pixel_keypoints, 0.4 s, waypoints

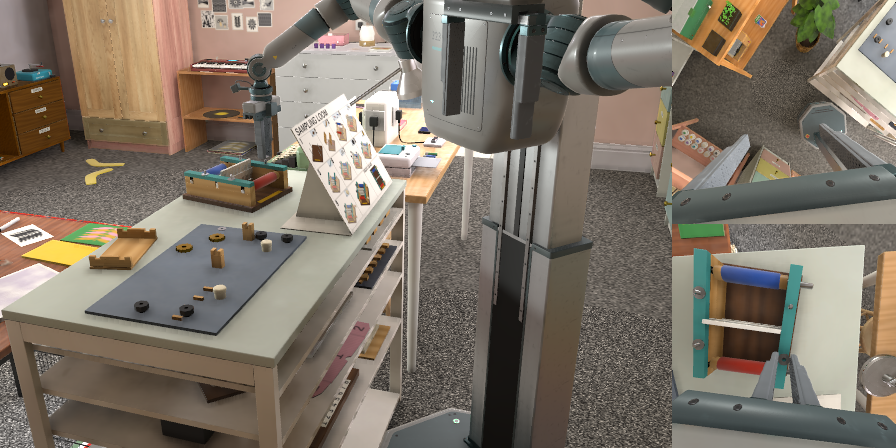R -216 -215 2061, 2 92 38, 50 -34 79, 21. L 186 -136 852, 2 92 38, -45 -33 83, 128. Base. Camera 698, -2 -92 -38

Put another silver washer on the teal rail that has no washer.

R426336501427396504430394497 L654190500612322500686357500 B500500500
